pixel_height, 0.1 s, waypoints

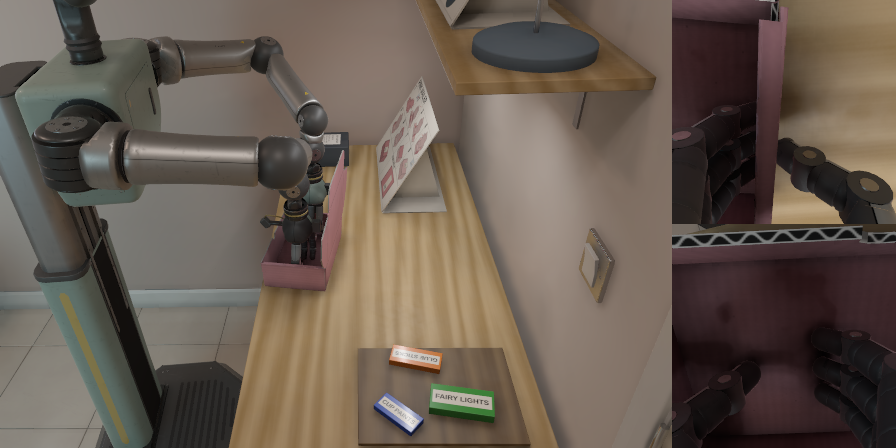R -124 883 1112, 1 100 0, 14 -1 99, 37, tips 0 -26 143, 23 28 145, 0 28 145, -23 29 146. L -92 870 1267, 0 100 2, 17 -2 98, 5, tips 0 1 138, 23 -22 149, 0 -22 149, -23 -22 149. Base. Camera 903, -2 57 82, 100 4 0

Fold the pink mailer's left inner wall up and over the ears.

R301265009498500500506t500496501i500502501m500502501r500501501 L314224027500500500495t500487492i500509498m500509498r500508499 B500500500
